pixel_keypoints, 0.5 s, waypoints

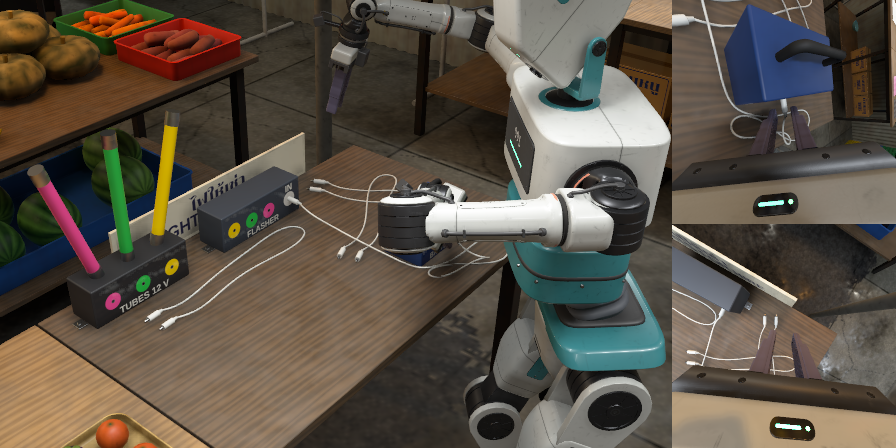R -3 -286 2042, -23 78 59, 32 -51 80, 30. L 243 25 1824, 24 27 93, 48 -87 12, 26. Base. Camera 1068, 0 -84 -54

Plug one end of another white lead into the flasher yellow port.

R486356521474427520478412520 L613491388621527392608558382 B500500500
